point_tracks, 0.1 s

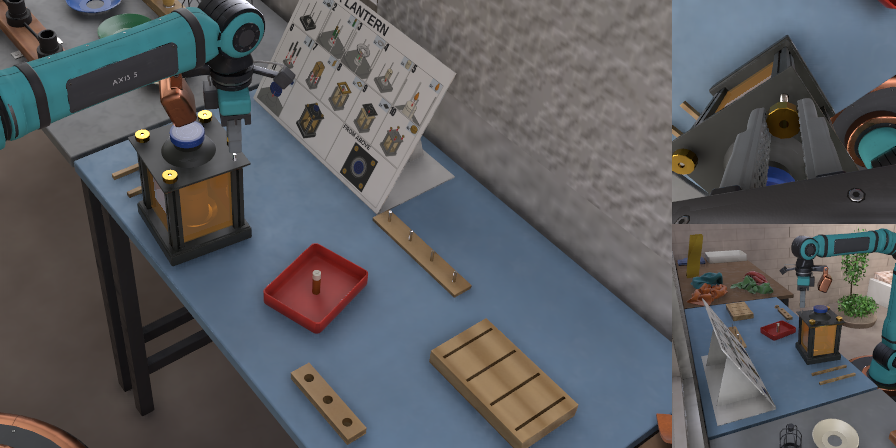R -168 -139 1640, -4 71 70, 18 70 -70, 22. Base. Camera 2105, 4 -71 -70
0: (230.9, 79.4, 1.556)
1: (231.9, 130.5, 1.655)
2: (234.6, 146.8, 1.626)
base: (0.000, 0.000, 0.000)

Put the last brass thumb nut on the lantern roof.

0: (231.2, 82.9, 1.560)
1: (232.9, 137.9, 1.651)
2: (234.1, 145.7, 1.637)
